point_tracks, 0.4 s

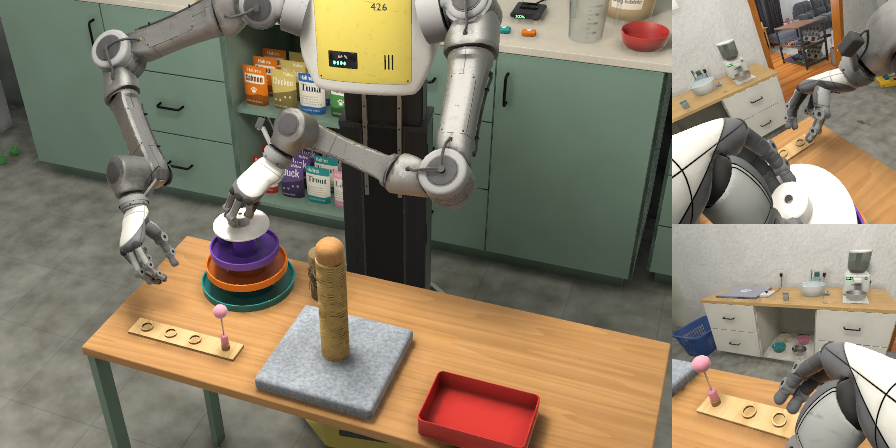R -366 96 1918, 59 76 25, -37 54 -76, 44, tips 14 20 134, 26 81 135, 6 81 135, -11 44 71. L -209 -21 1956, -23 69 69, 60 -46 66, 31, tips 15 -27 134, 25 -74 135, 6 -73 135, -11 -46 60. Camera 1988, -4 -82 -56
0: (128.8, 225.2, 1.887)
1: (172.7, 259.2, 1.942)
2: (157.4, 276.4, 1.894)
3: (0.014, 0.020, 0.134)
4: (0.026, 0.081, 0.135)
5: (0.006, 0.081, 0.135)
6: (-0.011, 0.044, 0.071)
10: (249.0, 173.7, 1.873)
11: (247.7, 208.1, 1.973)
12: (232.4, 218.5, 1.939)
13: (0.015, -0.027, 0.134)
14: (0.025, -0.074, 0.135)
15: (0.006, -0.073, 0.135)
16: (-0.011, -0.046, 0.060)

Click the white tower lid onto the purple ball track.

0: (128.7, 225.2, 1.887)
1: (172.7, 259.1, 1.942)
2: (157.3, 276.4, 1.893)
10: (250.1, 180.1, 1.883)
11: (246.5, 216.0, 1.976)
12: (235.8, 223.2, 1.953)
13: (0.014, -0.049, 0.128)
14: (0.025, -0.062, 0.133)
15: (0.006, -0.063, 0.132)
